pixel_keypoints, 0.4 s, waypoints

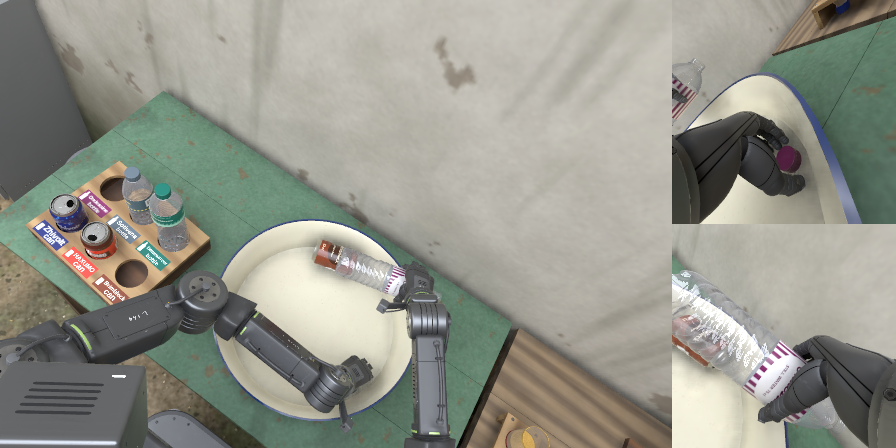R 150 138 1082, -22 27 94, 30 -89 33, 59, tips 13 2 106, 17 76 107, 4 72 106, -11 72 102, -23 73 92. L 38 367 1086, -18 48 86, -83 40 -40, 45, tips 13 -11 104, 18 -68 105, 3 -68 105, -11 -69 102, -23 -70 92. Base. Camera 1119, 18 -48 -86

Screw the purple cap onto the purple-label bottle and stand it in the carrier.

R584575500560608502567570498t499519501i501492500m500489498r500496500l500501500 L527720501506746503525728498t499494500i500508500m500508500r500508500l500504500 B500500500
